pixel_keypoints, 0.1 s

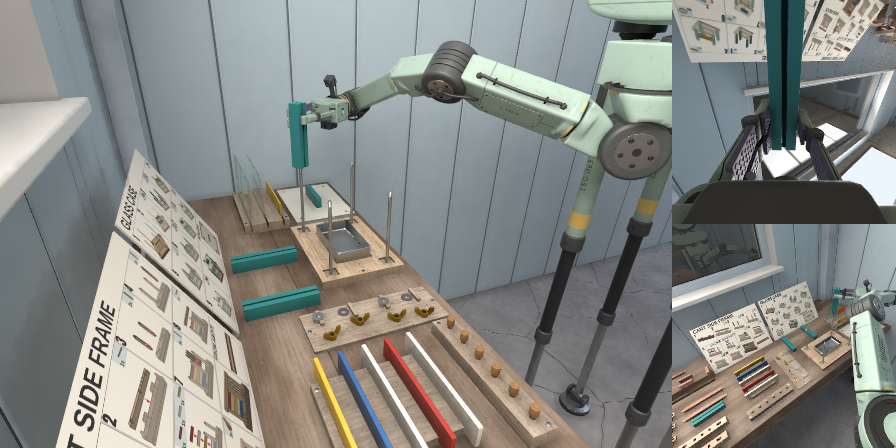R -86 -252 967, -57 38 -73, 82 25 -51, 29. Base. Camera 1252, -1 -89 -45

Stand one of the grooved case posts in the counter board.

R492332502460344495467345510 B500500500
